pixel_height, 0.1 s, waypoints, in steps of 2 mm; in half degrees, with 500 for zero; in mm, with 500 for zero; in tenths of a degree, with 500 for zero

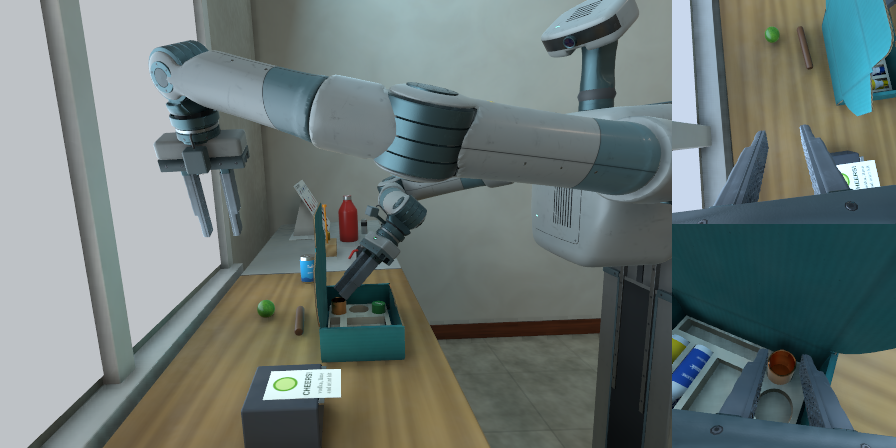R 0 348 962, -69 70 -19, -26 0 97, 39. L -203 123 683, 1 93 37, 100 0 -2, 40. Base. Camera 1248, -1 18 98, 100 5 0

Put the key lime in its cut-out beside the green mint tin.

R347261472497473495500 L221226563500500500501 B500499501
